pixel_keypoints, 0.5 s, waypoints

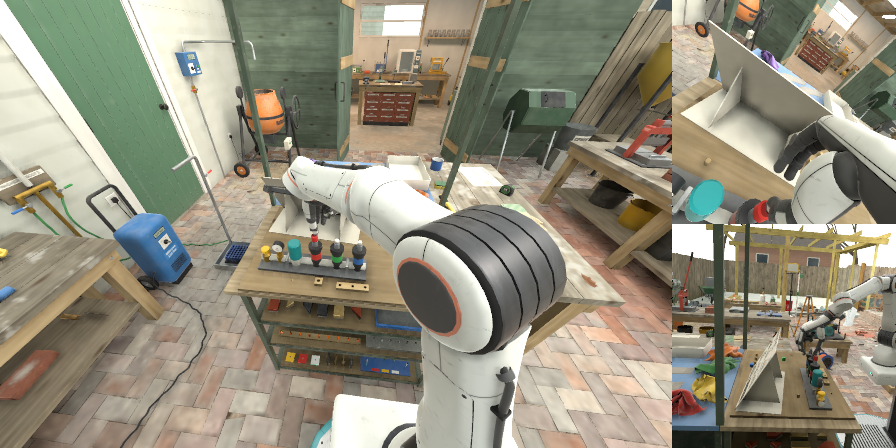R -65 3 798, -1 77 64, 23 -62 75, 35, tips 21 38 176, 33 95 178, 9 95 178, -14 57 94, -31 56 84. Base. Head 6 40. Camera 712, 0 -77 -64

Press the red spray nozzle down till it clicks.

R480464514479515508484498517t500499500i500500499m500500500r500500499l500500500 B500500500 E497500
